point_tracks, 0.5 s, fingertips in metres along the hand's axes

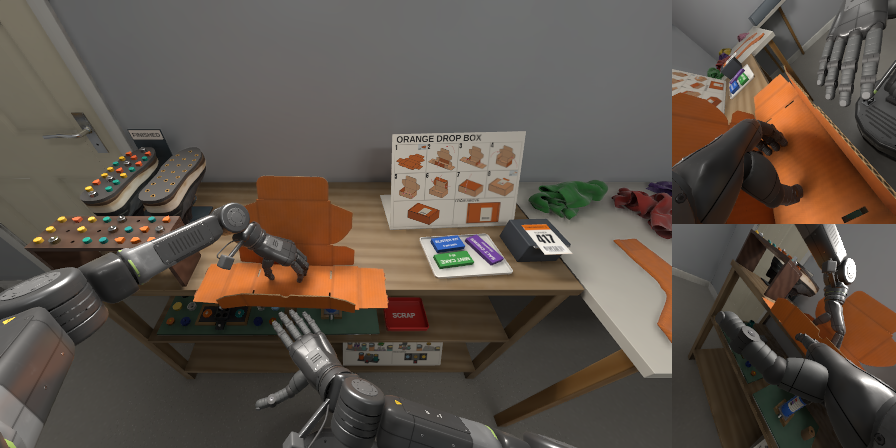R -78 308 582, -20 50 84, -57 -76 31, 96, tips 120 32 42, 26 143 97, 4 153 102, -18 145 97, -38 123 85. L -138 144 708, 0 72 69, -100 -3 3, 61, tips 16 -9 125, 21 -85 125, 4 -85 125, -12 -84 121, -26 -84 111. Base. Head 0 42. Camera 1408, 0 -73 -69
0: (306.2, 356.4, 0.481)
1: (314.4, 384.4, 0.564)
2: (287.0, 336.8, 0.600)
3 thumb: (0.120, 0.032, 0.042)
4 index: (0.026, 0.143, 0.097)
5 middle: (0.004, 0.153, 0.102)
6 ring: (-0.018, 0.145, 0.097)
7 little: (-0.038, 0.123, 0.085)
10: (277.8, 246.7, 0.625)
11: (269.9, 275.1, 0.709)
12: (299.4, 276.0, 0.707)
13 thumb: (0.016, -0.009, 0.125)
14 index: (0.021, -0.085, 0.125)
15 middle: (0.004, -0.085, 0.125)
16 ring: (-0.012, -0.084, 0.121)
17 little: (-0.026, -0.084, 0.111)
base: (0.000, 0.000, 0.000)
head: (0.002, 0.731)

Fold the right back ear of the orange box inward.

0: (326.5, 353.3, 0.462)
1: (328.3, 378.2, 0.548)
2: (305.4, 338.3, 0.578)
3 thumb: (0.062, 0.002, 0.116)
4 index: (0.021, 0.087, 0.126)
5 middle: (0.004, 0.094, 0.125)
6 ring: (-0.012, 0.095, 0.122)
7 little: (-0.028, 0.096, 0.106)
10: (278.5, 250.5, 0.633)
11: (269.7, 278.2, 0.716)
12: (298.6, 279.6, 0.715)
13 thumb: (0.013, -0.011, 0.124)
14 index: (0.022, -0.085, 0.126)
15 middle: (0.003, -0.086, 0.127)
16 ring: (-0.012, -0.085, 0.121)
17 little: (-0.027, -0.087, 0.110)
